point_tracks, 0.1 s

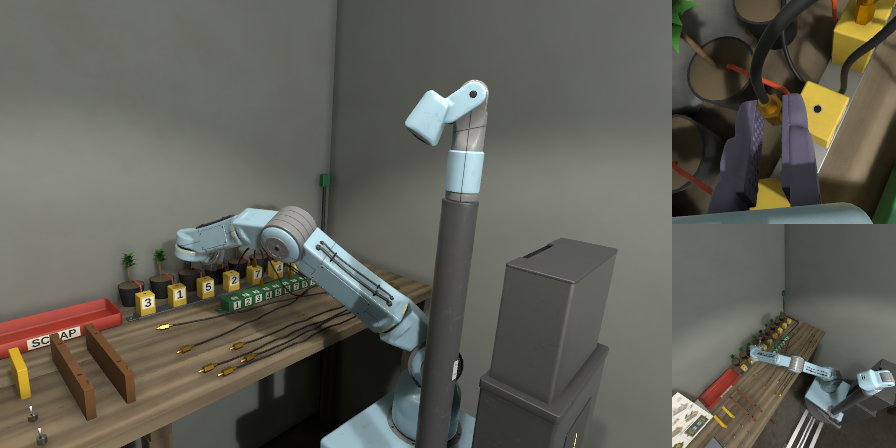R -344 111 1223, 13 30 95, 98 8 -16, 13. Base. Camera 510, 5 -97 -23
0: (204.3, 250.2, 1.110)
1: (216.6, 259.0, 1.226)
2: (226.8, 260.0, 1.220)
base: (0.000, 0.000, 0.000)

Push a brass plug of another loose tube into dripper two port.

0: (205.1, 250.2, 1.109)
1: (219.2, 259.2, 1.224)
2: (225.5, 259.9, 1.221)
